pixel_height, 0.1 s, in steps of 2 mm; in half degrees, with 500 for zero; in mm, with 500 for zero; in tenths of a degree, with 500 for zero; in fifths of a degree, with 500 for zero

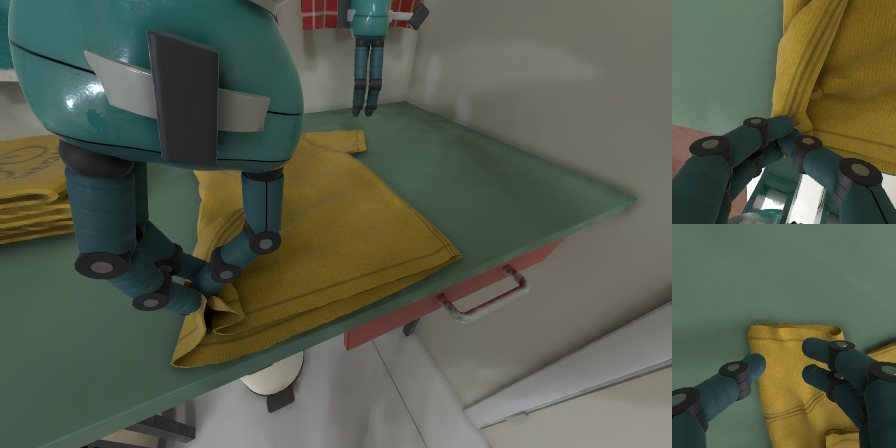R 46 112 453, -2 100 5, 4 5 -100, 27, tips 0 -22 146, 12 21 147, -12 21 147. L -91 129 90, -30 95 -13, 87 32 36, 0, tips 0 4 146, 12 -1 145, -12 -7 148. Base. Head -15 42. Camera 1043, 0 67 74, 100 0 0

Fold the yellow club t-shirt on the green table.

R361102465500500500501t500500500i500500501m500500501 L225277454497500506500t500477486i500514492m500521490 B500500500
